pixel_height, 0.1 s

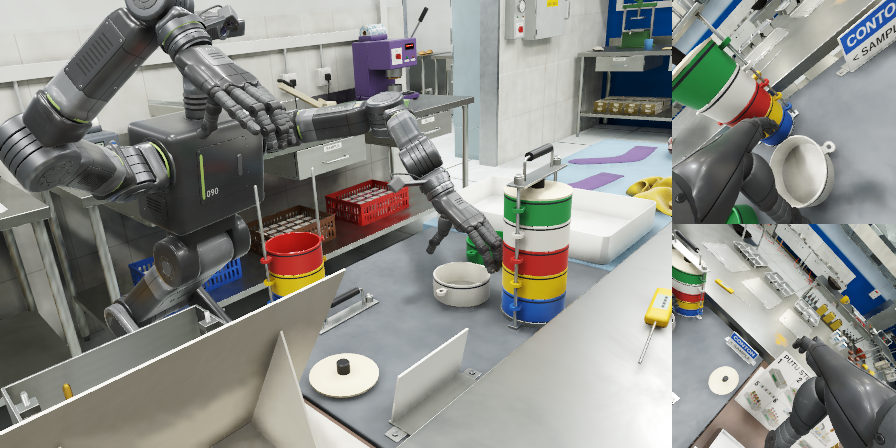R -141 144 734, 0 100 0, 79 0 -61, 96, tips 15 -36 106, 21 130 107, 4 130 108, -13 130 105, -31 124 85. L 209 464 988, 0 100 0, -69 0 73, 96, tips 15 26 115, 21 -119 116, 4 -120 117, -13 -120 113, -28 -116 93. Base. Camera 542, -3 34 94, 100 9 0

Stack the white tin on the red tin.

R242145397i500500500m500500501r500500500l500502499 L459262074t500500500i500499500m500500500r500500500l500500500 B500500500
